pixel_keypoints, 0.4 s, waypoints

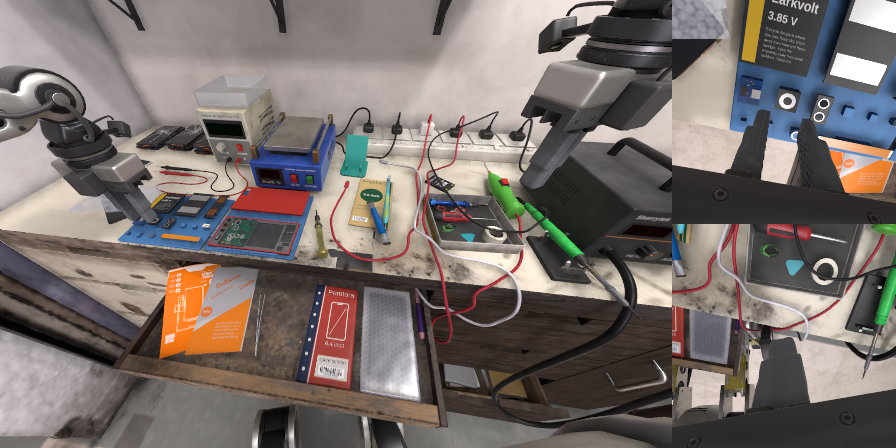R 257 -61 289, 0 71 71, 95 -22 22, 0. L -382 -19 438, 0 71 70, 99 9 -9, 25. Base. Head -8 45. Camera 432, 0 -71 -71

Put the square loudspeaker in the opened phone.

R778260502689431500704426503 L274407555325488545305484545 B500500500
